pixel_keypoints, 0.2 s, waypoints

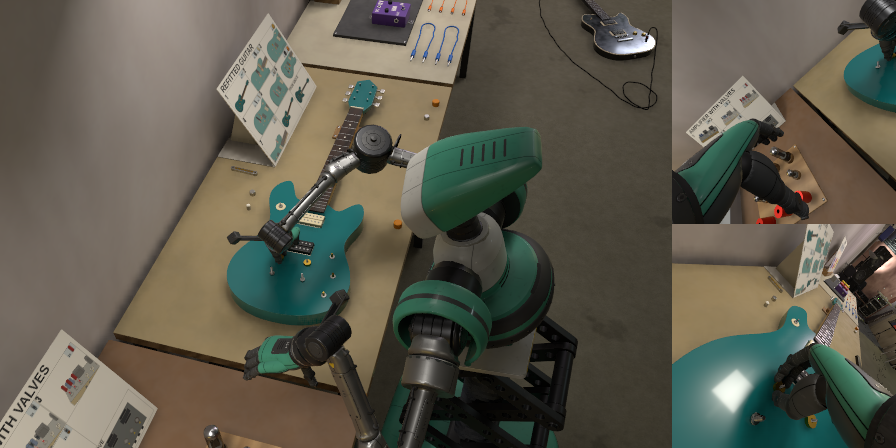R -145 82 1753, 2 67 74, 3 -74 67, 10, tips 16 33 124, 24 59 125, 5 58 125, -11 43 56, -22 42 51. L -99 283 1295, 3 68 74, 93 24 -26, 96, tips 15 12 123, 21 -106 124, 4 -106 125, -13 -107 122, -28 -104 102. Base. Camera 1400, -3 -68 -74

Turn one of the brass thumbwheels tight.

R438498500443549502443541498t501505499i499498499m500498499r500500500l501499501 L442667500 B500500500
